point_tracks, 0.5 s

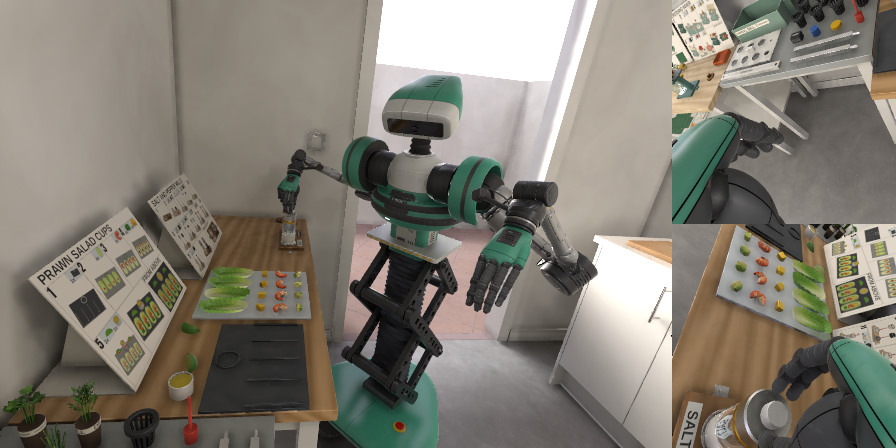R -186 -64 1459, -10 94 33, -21 30 -93, 36, tips 16 22 124, 24 72 125, 6 74 125, -10 42 60, -21 39 54. L 298 136 709, -10 94 33, 68 -18 71, 96, tips 15 12 123, 21 -106 124, 4 -106 125, -13 -107 122, -28 -104 102. Base. Camera 1397, 10 -94 -33
0: (291.7, 178.9, 1.419)
1: (292.1, 205.7, 1.485)
2: (287.6, 209.2, 1.433)
3: (0.016, 0.022, 0.124)
4: (0.024, 0.072, 0.125)
5: (0.006, 0.074, 0.125)
6: (-0.010, 0.042, 0.060)
7: (-0.021, 0.039, 0.054)
10: (498.6, 235.1, 0.669)
11: (494.2, 282.0, 0.750)
12: (472.0, 300.4, 0.668)
13: (0.015, 0.012, 0.123)
14: (0.021, -0.106, 0.124)
15: (0.004, -0.106, 0.125)
16: (-0.013, -0.107, 0.122)
17: (-0.028, -0.104, 0.102)
base: (0.000, 0.000, 0.000)

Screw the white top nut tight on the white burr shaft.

0: (291.9, 174.8, 1.414)
1: (292.4, 201.9, 1.479)
2: (287.8, 205.3, 1.427)
3: (0.016, 0.021, 0.124)
4: (0.024, 0.073, 0.124)
5: (0.006, 0.072, 0.125)
6: (-0.010, 0.040, 0.066)
7: (-0.021, 0.039, 0.060)
10: (498.6, 235.1, 0.669)
11: (494.2, 282.1, 0.750)
12: (472.0, 300.5, 0.668)
